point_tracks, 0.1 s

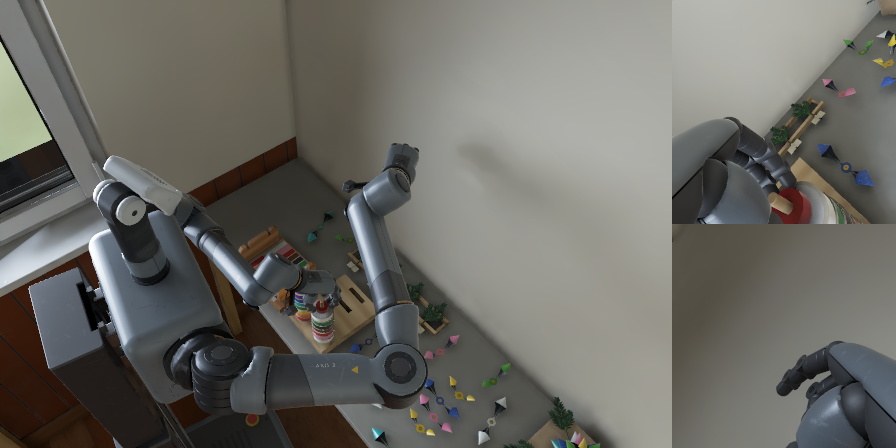R 143 -121 1324, 15 23 96, 26 -95 18, 48, tips 17 2 124, 27 90 125, 6 44 75, -13 40 66. L -34 207 1474, 1 62 78, -92 31 -24, 30, tips 17 -21 123, 26 -70 125, 6 -65 124, -14 -62 121. Camera 1479, -1 -62 -78
0: (394.5, 152.4, 1.208)
1: (393.7, 184.4, 1.317)
2: (400.9, 156.9, 1.330)
3: (0.017, 0.002, 0.124)
4: (0.027, 0.090, 0.125)
5: (0.006, 0.044, 0.075)
6: (-0.013, 0.040, 0.066)
10: (320.2, 278.2, 1.380)
11: (312.6, 307.1, 1.468)
12: (330.6, 300.4, 1.480)
13: (0.017, -0.021, 0.123)
14: (0.026, -0.070, 0.125)
15: (0.006, -0.065, 0.124)
16: (-0.014, -0.062, 0.121)

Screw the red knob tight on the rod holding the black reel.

0: (394.5, 152.3, 1.208)
1: (393.7, 184.3, 1.317)
2: (400.9, 156.9, 1.330)
4: (0.028, 0.091, 0.125)
6: (-0.013, 0.040, 0.067)
10: (320.2, 279.0, 1.383)
11: (314.4, 305.4, 1.476)
12: (328.9, 303.5, 1.479)
13: (0.018, -0.033, 0.121)
14: (0.025, -0.063, 0.123)
